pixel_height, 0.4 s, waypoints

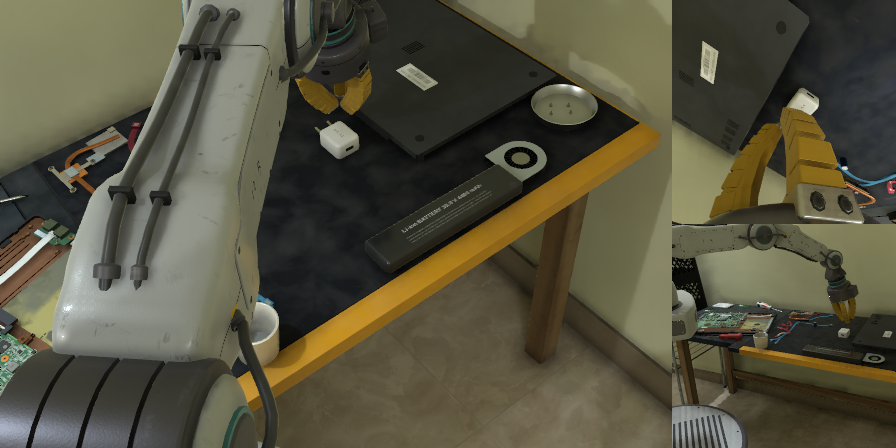R -39 658 833, 4 95 30, -12 30 -95, 6. Camera 723, -5 73 69, 100 7 0

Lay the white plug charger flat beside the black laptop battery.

R336102059501500500501
